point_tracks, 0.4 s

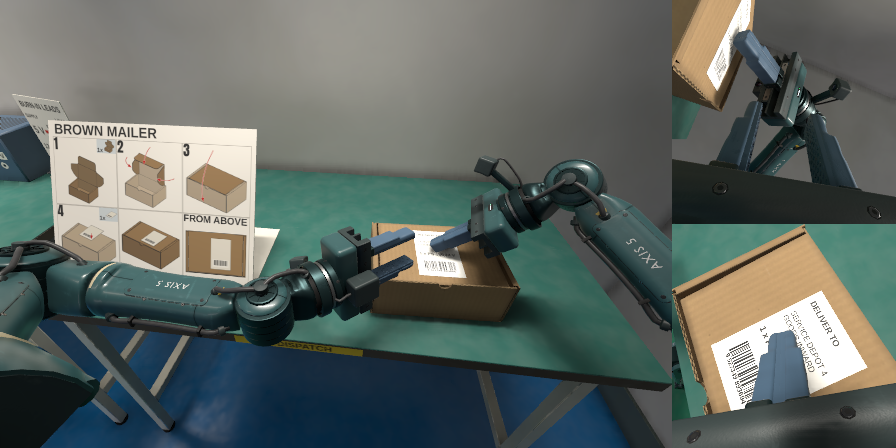R 184 35 531, -66 41 62, 34 -57 74, 0. L 98 37 430, 86 -31 41, -8 -87 -49, 38. Base. Head 20 37. Camera 452, 0 -80 -60
0: (506.9, 213.8, 0.456)
1: (437.5, 246.4, 0.523)
2: (438.5, 239.4, 0.538)
10: (330.7, 280.4, 0.381)
11: (403.3, 231.3, 0.416)
12: (401.9, 264.5, 0.444)
base: (0.000, 0.000, 0.000)
head: (0.349, 0.646)

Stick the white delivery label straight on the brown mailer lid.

0: (507.3, 217.4, 0.454)
1: (437.7, 250.0, 0.521)
2: (438.7, 242.8, 0.536)
10: (297.4, 251.5, 0.377)
11: (372.9, 186.0, 0.398)
12: (374.5, 254.1, 0.453)
